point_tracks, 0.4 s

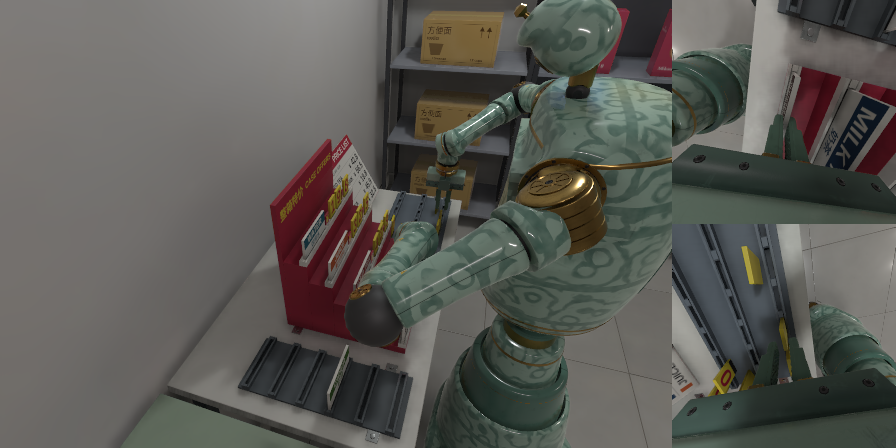R 339 -62 1325, 3 82 58, 95 15 -27, 16. L 177 203 999, 3 81 58, -94 -17 29, 5. Base. Camera 824, -3 -81 -58
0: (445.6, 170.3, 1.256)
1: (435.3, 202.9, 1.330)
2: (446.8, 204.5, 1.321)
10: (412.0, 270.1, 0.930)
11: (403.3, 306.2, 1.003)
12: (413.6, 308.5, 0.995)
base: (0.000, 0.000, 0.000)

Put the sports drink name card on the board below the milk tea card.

0: (445.1, 173.4, 1.263)
1: (434.9, 205.7, 1.337)
2: (446.3, 207.4, 1.327)
10: (411.7, 270.0, 0.930)
11: (400.8, 305.6, 1.004)
12: (415.7, 308.9, 0.994)
